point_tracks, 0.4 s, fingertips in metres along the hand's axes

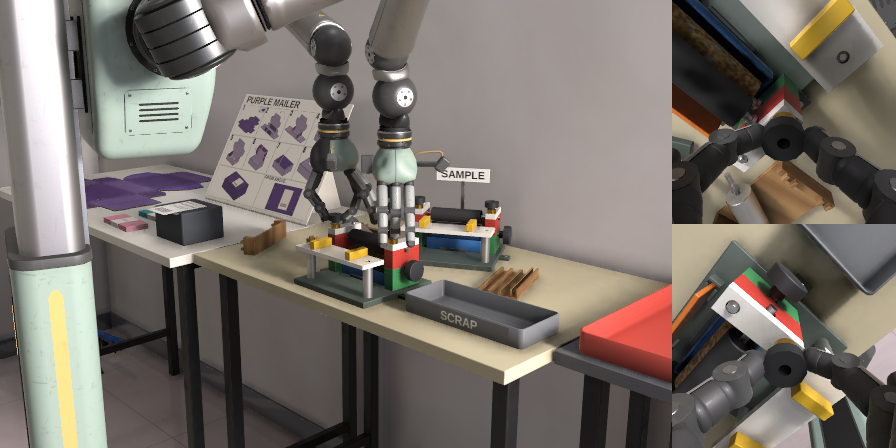R 103 7 1420, 1 97 24, -1 25 -97, 21, tips 0 -20 144, 23 86 142, 0 19 146, -23 78 145. L -2 -20 1530, 2 97 25, -99 -2 13, 20, tips 0 20 144, 23 -78 145, 0 -18 146, -23 -78 145. Base. Camera 485, -1 -97 -25
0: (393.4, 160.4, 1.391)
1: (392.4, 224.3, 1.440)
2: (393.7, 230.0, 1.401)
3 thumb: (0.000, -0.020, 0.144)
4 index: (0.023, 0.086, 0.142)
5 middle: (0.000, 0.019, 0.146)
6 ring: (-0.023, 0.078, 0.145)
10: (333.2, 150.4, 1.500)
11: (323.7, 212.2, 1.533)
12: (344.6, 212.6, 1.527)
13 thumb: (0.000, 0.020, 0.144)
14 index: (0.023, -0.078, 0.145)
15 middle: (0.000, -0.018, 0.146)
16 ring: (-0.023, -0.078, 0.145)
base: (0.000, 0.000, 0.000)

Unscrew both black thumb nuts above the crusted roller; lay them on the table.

0: (391.9, 159.6, 1.391)
1: (385.7, 225.2, 1.429)
2: (397.4, 227.4, 1.413)
3 thumb: (0.000, 0.010, 0.129)
4 index: (0.023, 0.088, 0.141)
5 middle: (0.000, -0.024, 0.118)
6 ring: (-0.023, 0.077, 0.145)
10: (333.5, 149.2, 1.501)
11: (327.7, 211.4, 1.530)
12: (341.0, 211.1, 1.531)
13 thumb: (0.000, -0.011, 0.128)
15 middle: (0.000, 0.026, 0.118)
16 ring: (-0.023, -0.077, 0.145)
